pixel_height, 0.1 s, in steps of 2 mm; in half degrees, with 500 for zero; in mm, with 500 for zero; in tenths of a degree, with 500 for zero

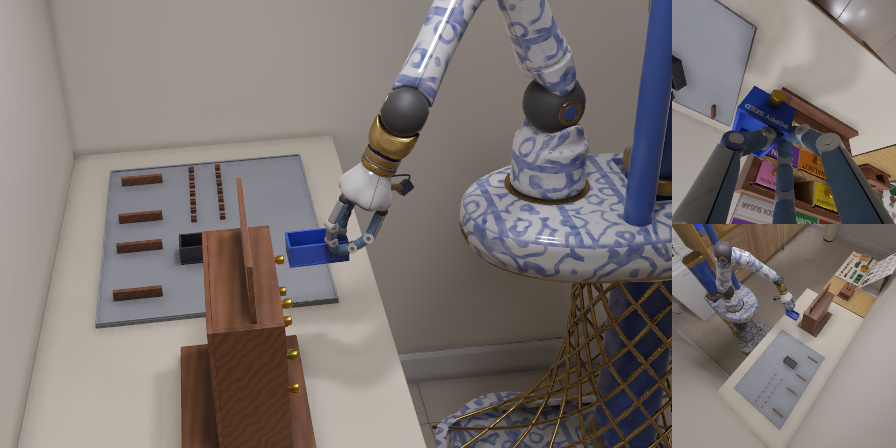R -18 873 1437, -42 90 -6, 15 0 -99, 0, tips 0 -9 146, 5 5 145, -6 5 145. Base. Camera 1871, -1 50 86, 100 3 0

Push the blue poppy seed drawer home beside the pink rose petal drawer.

R346255506499501501521t500522486i476484479m524485480 B500500500
